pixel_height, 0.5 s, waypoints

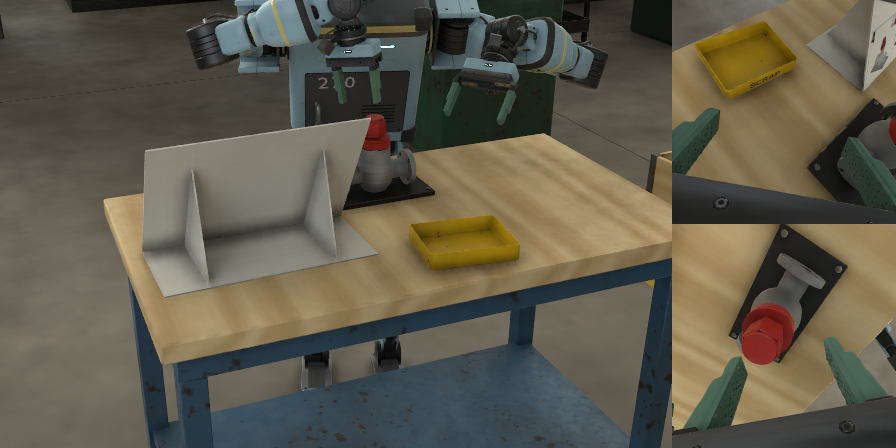R 44 588 1896, 14 99 -2, -89 13 43, 70. L 285 610 1847, -39 66 -64, -85 1 52, 110. Base. Camera 807, 0 42 91, 100 1 0

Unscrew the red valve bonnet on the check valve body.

R374099216504530515500 L473113196500500500500 B500500500
